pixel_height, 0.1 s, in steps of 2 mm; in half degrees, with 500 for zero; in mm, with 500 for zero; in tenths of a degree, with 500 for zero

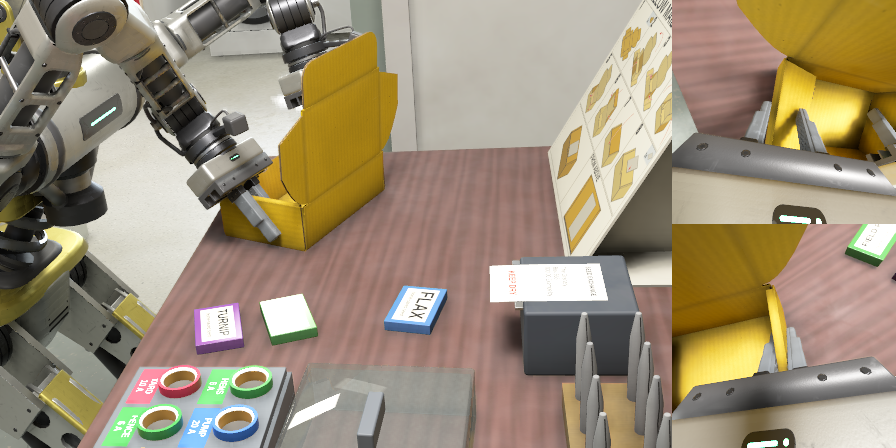R -132 533 1139, 56 75 -35, -53 0 -85, 10. L -42 488 1321, 25 93 -28, -55 -10 -83, 36. Base. Camera 1377, -4 42 90, 100 9 0

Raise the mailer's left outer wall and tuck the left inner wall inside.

R275230420498499497499 L342150439497497483500 B500500500
